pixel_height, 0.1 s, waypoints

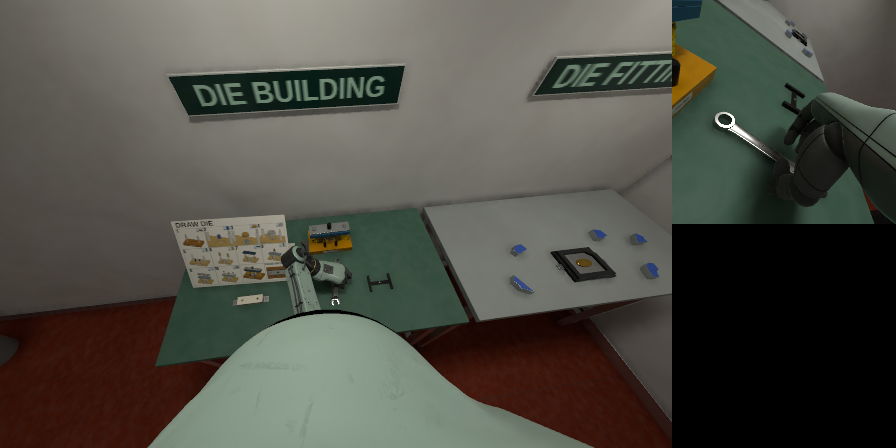R 3 902 397, 11 99 0, 99 -11 -6, 13, tips 22 34 129, 23 79 131, 8 52 89, -13 48 80. Base. Head -6 52. Camera 918, 0 79 61, 100 0 0

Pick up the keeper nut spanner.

R336280016500500500501t500499500i500500500m500500500r500500500
